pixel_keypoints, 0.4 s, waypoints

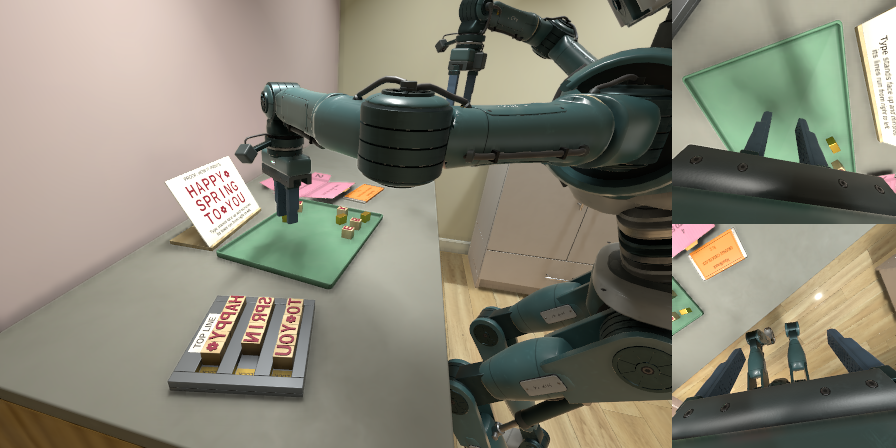R 333 -334 859, -3 90 43, 64 -32 70, 110. L -98 -21 633, -4 90 43, -59 -36 72, 33. Base. Camera 338, 3 -90 -43

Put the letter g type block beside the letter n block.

R630240500 L458375684459446673461458671 B500500500
